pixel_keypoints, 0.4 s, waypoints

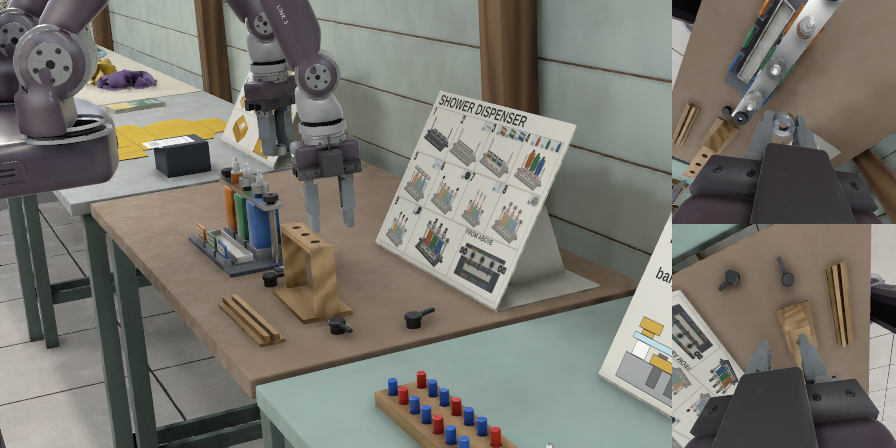R -7 -6 1687, 9 95 30, -97 16 -20, 42. L -105 -139 2008, 8 96 28, 63 -27 73, 30. Base. Camera 615, -7 -96 -28

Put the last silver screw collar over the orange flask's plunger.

R545411465573529459531532471 L396279535405372530400376539 B500500500
